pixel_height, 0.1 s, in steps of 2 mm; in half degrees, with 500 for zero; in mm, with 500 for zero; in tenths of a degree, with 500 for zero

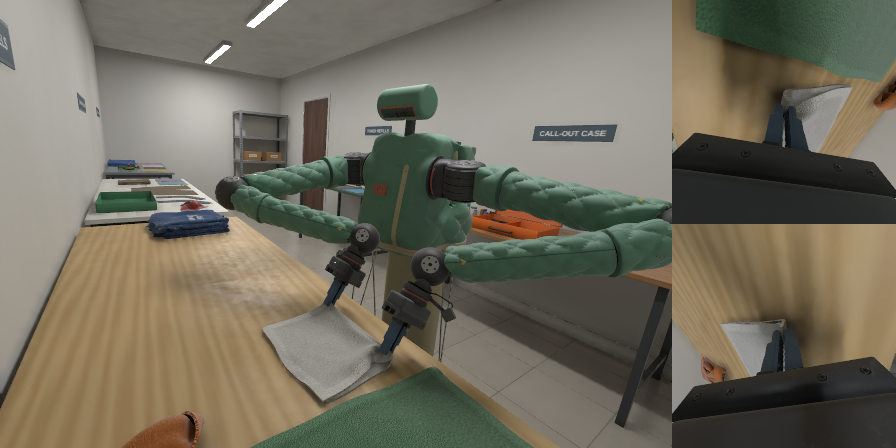R 6 429 817, -44 85 -29, 71 53 47, 4. L 138 429 614, -44 85 -29, -71 -53 -47, 5. Base. Camera 1264, 1 24 97, 100 -6 0

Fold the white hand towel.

R329301416500500500496 L387348416499500500499 B500500500
